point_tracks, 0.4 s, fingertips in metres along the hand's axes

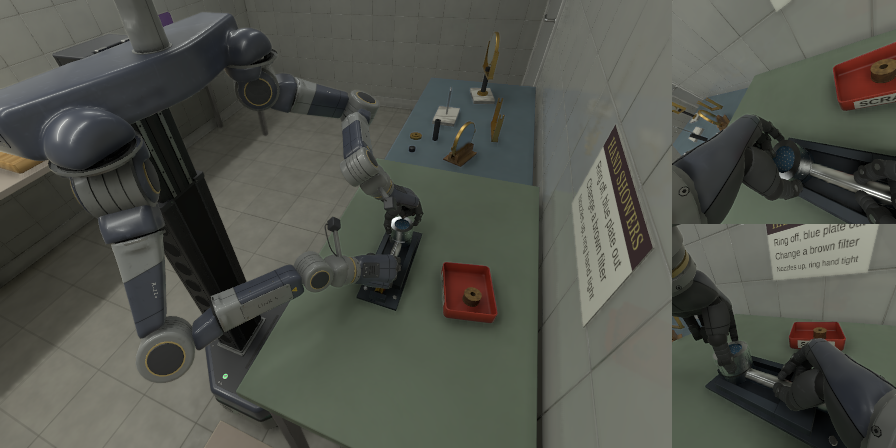R 134 94 853, 36 4 93, 93 2 -37, 0, tips 17 38 123, 17 58 125, 7 44 68, -10 41 60, -21 40 55. L 177 5 894, 6 73 68, -94 27 -19, 43, tips 15 -7 125, 15 -87 126, 7 -44 74, -10 -40 66, -21 -39 60. Base. Camera 702, -6 -72 -69
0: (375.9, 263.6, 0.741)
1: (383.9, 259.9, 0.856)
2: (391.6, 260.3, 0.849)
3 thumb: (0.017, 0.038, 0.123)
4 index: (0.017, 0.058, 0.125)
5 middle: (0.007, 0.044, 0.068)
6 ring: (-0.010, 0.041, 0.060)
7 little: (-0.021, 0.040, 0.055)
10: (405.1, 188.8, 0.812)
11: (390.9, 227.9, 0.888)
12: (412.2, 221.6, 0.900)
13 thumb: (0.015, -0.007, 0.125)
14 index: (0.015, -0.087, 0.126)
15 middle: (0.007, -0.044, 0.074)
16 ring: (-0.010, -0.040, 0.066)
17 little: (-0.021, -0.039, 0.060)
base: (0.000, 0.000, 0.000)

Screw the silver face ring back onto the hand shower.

0: (375.8, 264.0, 0.743)
1: (383.6, 260.5, 0.859)
2: (391.4, 261.0, 0.852)
3 thumb: (0.015, 0.041, 0.122)
4 index: (0.017, 0.050, 0.123)
7 little: (-0.021, 0.041, 0.055)
10: (404.8, 189.0, 0.812)
11: (392.1, 229.0, 0.885)
12: (410.2, 220.3, 0.905)
14 index: (0.015, -0.082, 0.126)
16 ring: (-0.010, -0.041, 0.066)
